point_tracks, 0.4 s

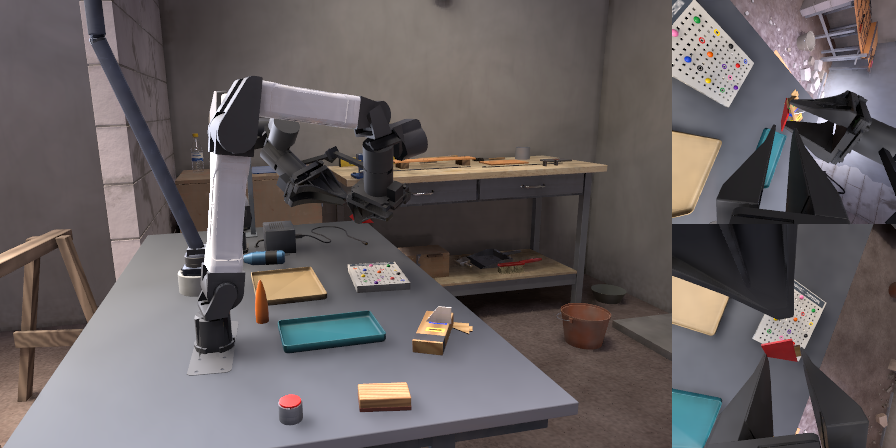R 56 -21 1085, 7 74 67, 63 -55 55, 35. L 13 -58 1117, 68 68 -26, 29 -58 -76, 19. Camera 404, -3 -97 -23
0: (359.2, 167.3, 1.005)
1: (353.5, 220.2, 1.070)
2: (368.9, 206.2, 1.100)
10: (304.5, 161.2, 1.148)
11: (343.7, 191.2, 1.102)
12: (338.3, 202.2, 1.131)

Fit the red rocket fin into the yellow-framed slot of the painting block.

0: (359.2, 167.4, 1.005)
1: (354.0, 219.7, 1.071)
2: (368.3, 206.7, 1.099)
10: (309.6, 165.8, 1.124)
11: (348.7, 199.6, 1.084)
12: (343.6, 208.7, 1.114)
